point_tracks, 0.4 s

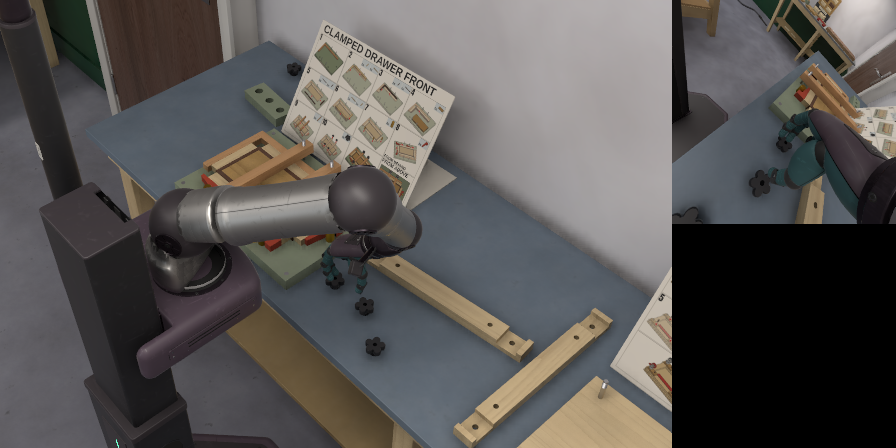R 19 114 1805, 0 70 71, -79 -43 43, 51, tips 15 13 125, 23 79 125, 6 79 125, -10 40 66, -21 40 59. Base. Camera 1440, 0 -70 -71
0: (345.0, 238.2, 1.720)
1: (358.5, 287.3, 1.790)
2: (330.5, 271.2, 1.820)
3: (0.015, 0.013, 0.125)
4: (0.023, 0.079, 0.125)
5: (0.006, 0.079, 0.125)
6: (-0.010, 0.040, 0.066)
7: (-0.021, 0.040, 0.059)
base: (0.000, 0.000, 0.000)

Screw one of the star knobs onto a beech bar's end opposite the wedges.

0: (369.7, 281.3, 1.661)
1: (383.5, 330.1, 1.732)
2: (353.0, 313.7, 1.761)
3: (0.015, 0.014, 0.125)
4: (0.023, 0.080, 0.126)
5: (0.006, 0.081, 0.126)
